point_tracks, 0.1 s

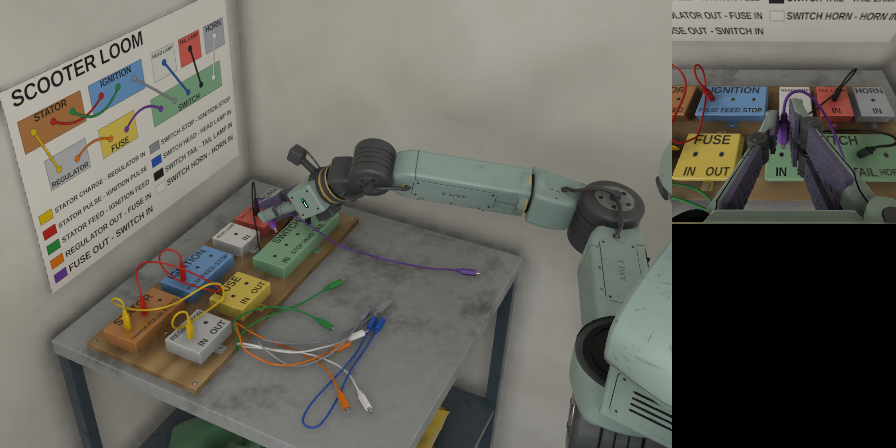R -116 -21 1404, -71 28 65, 48 -49 73, 10. Base. Camera 892, -1 -83 -56
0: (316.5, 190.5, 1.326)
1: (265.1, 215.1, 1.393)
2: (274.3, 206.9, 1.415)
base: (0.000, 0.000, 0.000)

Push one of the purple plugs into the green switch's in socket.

0: (311.9, 206.3, 1.346)
1: (262.5, 227.8, 1.417)
2: (268.7, 222.2, 1.431)
